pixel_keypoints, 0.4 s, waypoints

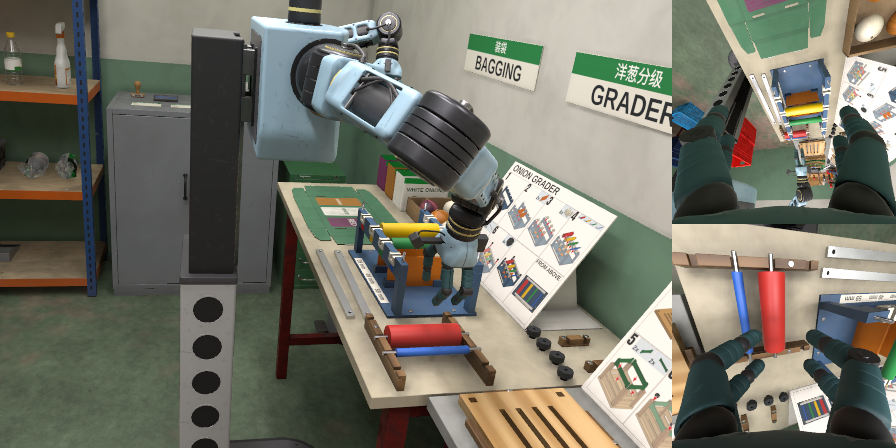R 195 117 1112, -16 78 61, -18 -63 76, 45, tips 19 -31 131, 19 31 130, -19 30 131, -19 -31 131. L 123 -298 1573, -9 99 -5, 100 9 2, 112, tips 19 66 131, 19 -66 131, -19 -66 131, -19 66 131. Base. Camera 620, 10 -93 -35

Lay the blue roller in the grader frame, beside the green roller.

R621604472606691479595648478i500500500m500500500r500500500 L549263500 B500500500
